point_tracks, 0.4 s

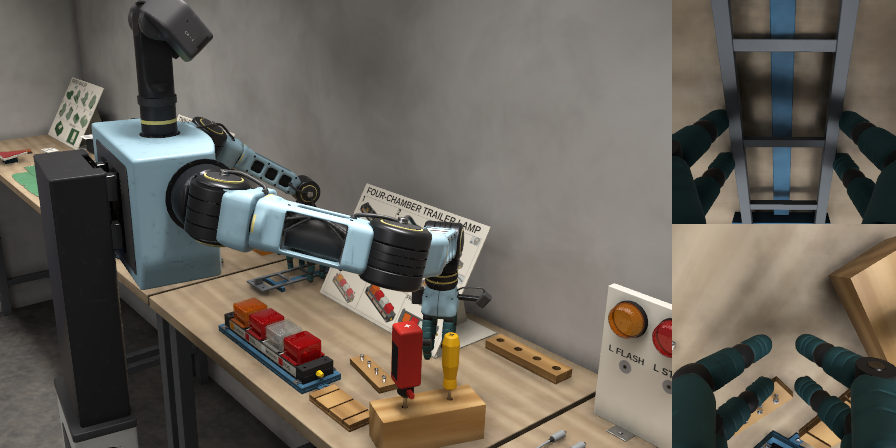R 194 236 1453, 1 94 33, -25 32 -91, 16, tips 19 -16 131, 19 16 131, -19 16 131, -19 -16 131. L -80 122 2049, 0 95 33, 59 26 -76, 76, tips 18 46 131, 19 -46 132, -19 -46 131, -19 46 132. Base. Camera 1666, -1 -94 -33
0: (440.0, 290.1, 1.413)
1: (438.9, 343.9, 1.469)
2: (436.4, 352.9, 1.436)
3: (0.019, -0.016, 0.131)
4: (0.019, 0.016, 0.131)
5: (-0.019, 0.016, 0.131)
6: (-0.019, -0.016, 0.131)
10: (304.4, 226.1, 2.010)
11: (315.4, 274.3, 2.012)
12: (295.1, 263.2, 2.086)
13: (0.018, 0.046, 0.131)
14: (0.019, -0.046, 0.132)
15: (-0.019, -0.046, 0.131)
16: (-0.019, 0.046, 0.132)
base: (0.000, 0.000, 0.000)

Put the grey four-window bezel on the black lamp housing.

0: (439.9, 290.3, 1.413)
1: (438.9, 344.0, 1.469)
2: (436.3, 353.1, 1.436)
10: (304.3, 226.5, 2.010)
11: (313.5, 273.6, 2.019)
12: (296.9, 264.5, 2.079)
13: (0.018, 0.022, 0.128)
14: (0.019, -0.010, 0.125)
15: (-0.019, -0.009, 0.124)
16: (-0.019, 0.010, 0.126)
